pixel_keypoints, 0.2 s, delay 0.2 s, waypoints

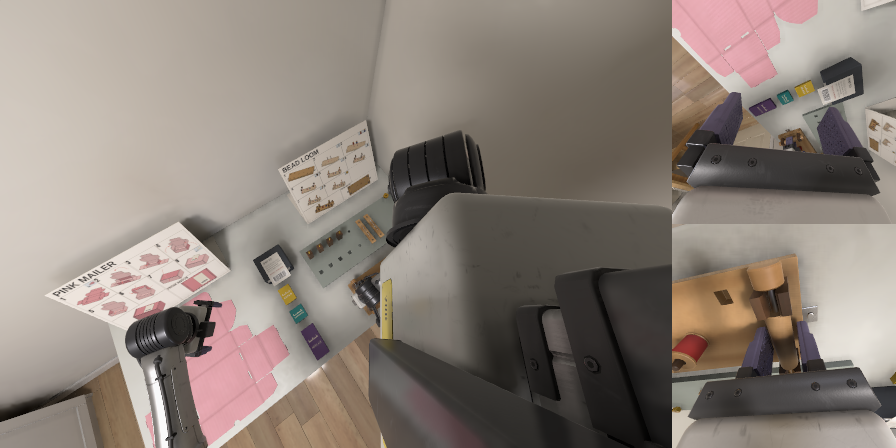R 110 283 881, 0 36 93, -82 54 -21, 32. L -337 269 589, 0 36 93, 7 -93 36, 94. Base. Head -86 69. Camera 975, 0 -36 -93

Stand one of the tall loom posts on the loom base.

R531602499532600499521611499 L342656500 B500500500 E501500
